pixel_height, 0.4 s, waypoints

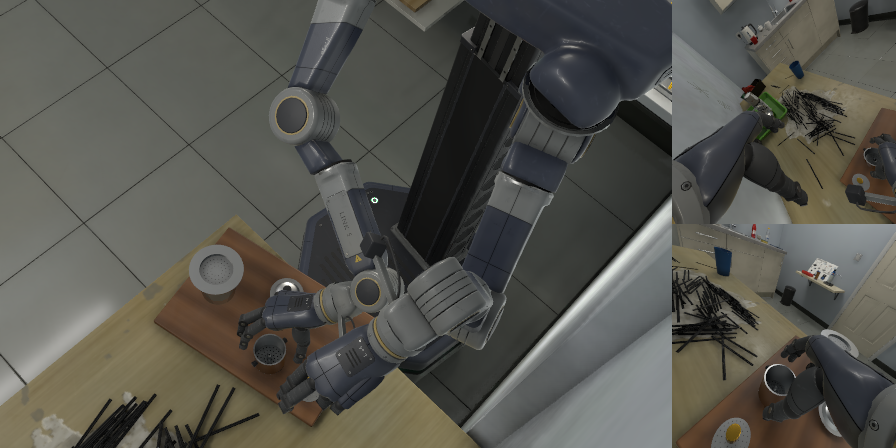R 0 1290 417, -24 93 -28, -95 -18 24, 81, tips 15 -3 125, 23 92 126, 6 94 125, -10 40 66, -22 39 59. L 72 999 284, -7 100 2, 86 5 50, 96, tips 15 12 123, 23 -106 124, 6 -106 125, -10 -40 66, -22 -39 60. Base. Camera 1363, 8 89 45, 100 -9 0

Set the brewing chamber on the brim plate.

R269350056500500500492t500509500i500497500m500495500r500500499l500500500 L325377364500500500500t500500500i500500500m500500500r500500500l500500500 B500500500
